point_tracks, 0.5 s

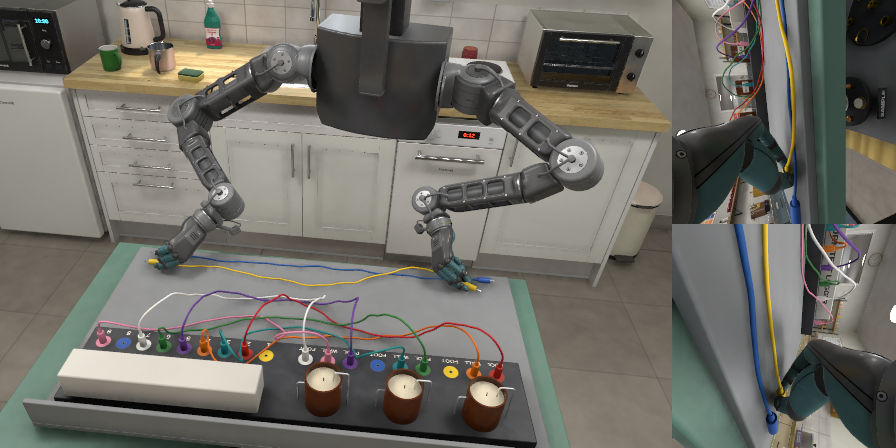R -437 92 1341, -84 39 36, -8 58 -81, 1, tips 15 36 123, 16 60 125, 7 44 63, -10 42 56. L 314 144 1310, 70 72 1, 49 -49 72, 2, tips 15 -34 125, 16 -58 126, 6 -44 69, -10 -40 60. Base. Camera 899, 3 -81 -59
0: (195.1, 241.7, 1.297)
1: (160.2, 257.5, 1.349)
2: (157.4, 262.8, 1.333)
3: (0.015, 0.036, 0.123)
4: (0.016, 0.060, 0.125)
5: (0.007, 0.044, 0.063)
6: (-0.010, 0.042, 0.056)
10: (430.1, 247.0, 1.308)
11: (465.9, 280.0, 1.317)
12: (463.0, 285.1, 1.302)
13: (0.015, -0.034, 0.125)
14: (0.016, -0.058, 0.126)
15: (0.006, -0.044, 0.069)
16: (-0.010, -0.040, 0.060)
base: (0.000, 0.000, 0.000)

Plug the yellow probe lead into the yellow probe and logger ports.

0: (199.8, 232.3, 1.256)
1: (165.5, 250.5, 1.312)
2: (162.5, 255.5, 1.295)
3: (0.017, 0.048, 0.119)
4: (0.018, 0.045, 0.120)
5: (0.006, 0.046, 0.062)
6: (-0.010, 0.043, 0.056)
10: (431.2, 237.8, 1.271)
11: (466.6, 272.4, 1.285)
12: (464.3, 277.1, 1.270)
13: (0.016, -0.045, 0.121)
14: (0.018, -0.048, 0.123)
15: (0.006, -0.044, 0.064)
16: (-0.010, -0.042, 0.056)
